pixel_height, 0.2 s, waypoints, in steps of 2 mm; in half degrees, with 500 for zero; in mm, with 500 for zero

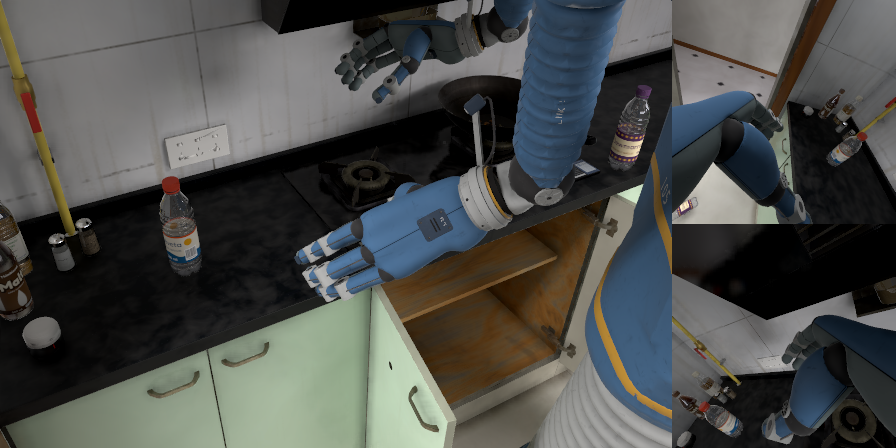R 56 562 1248, -73 52 -44, -51 1 86, 111, tips 26 6 198, 37 144 200, 7 144 200, -22 145 194. L 26 613 787, -41 63 65, 77 -14 62, 154, tips 26 17 196, 37 -167 199, 7 -168 200, -22 -169 194. Camera 1705, 0 60 80, 100 1 0

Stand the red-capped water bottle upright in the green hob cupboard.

R332099556498494503501t500500500i500500500m500500500r500500500 L354231546500500500500
